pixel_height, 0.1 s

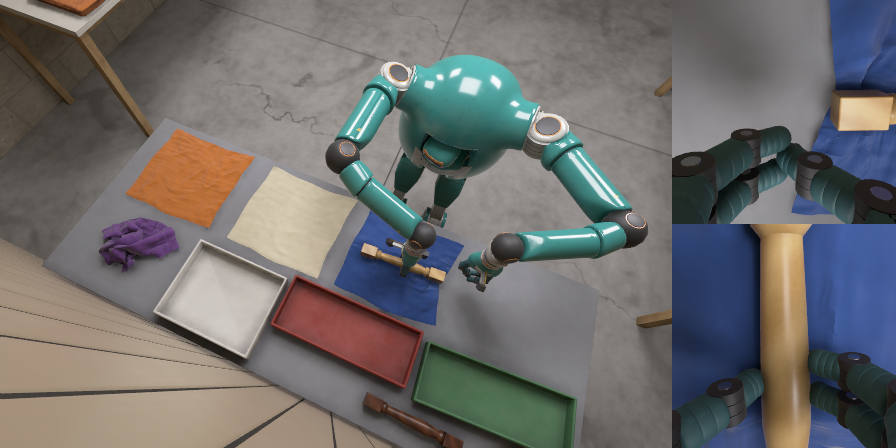R 249 1087 358, 0 100 0, 33 0 94, 24, tips 0 -20 144, 12 21 145, -12 21 146. L 424 1007 297, -1 100 1, -91 -1 41, 0, tips 0 4 145, 12 -4 146, -12 -5 146. Base. Camera 1116, 2 91 42, 100 -2 0

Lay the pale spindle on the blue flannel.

R404262031500500500485t500512496i500490497m500489497 L469274109t500498499i500503499m500502500 B500500500
